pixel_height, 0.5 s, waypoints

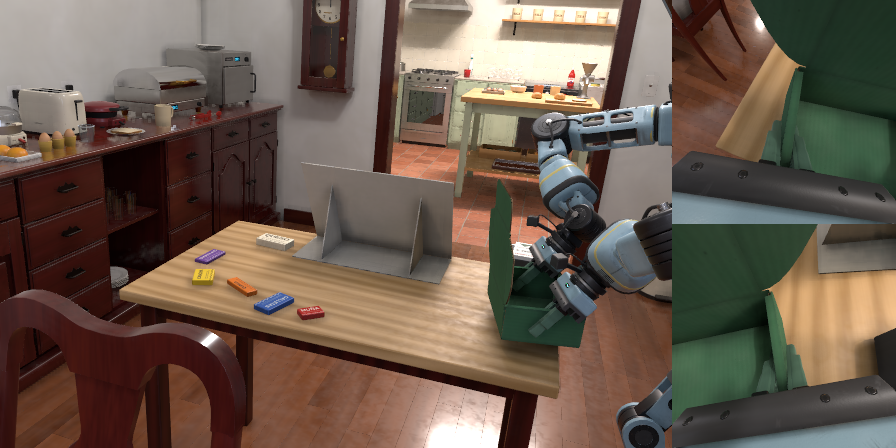R 462 553 1284, -61 79 8, 11 -2 99, 9. L 434 552 1060, -61 79 6, 13 2 99, 9. Base. Camera 619, 2 32 95, 100 -5 0

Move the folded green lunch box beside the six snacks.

R516282066502499500491 L534328066498500500491 B513570405
